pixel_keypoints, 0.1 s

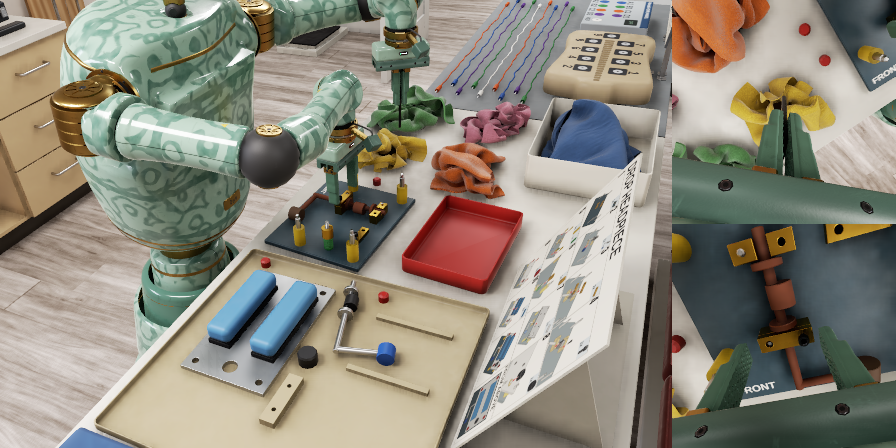R 15 -71 1291, 6 82 57, -51 51 -69, 64. L 136 -269 1346, 5 82 57, -99 13 -11, 4. Base. Camera 737, -6 -82 -57

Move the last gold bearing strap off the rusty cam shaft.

R503375504516439504496469504 L563229500558312500567310500 B500500500
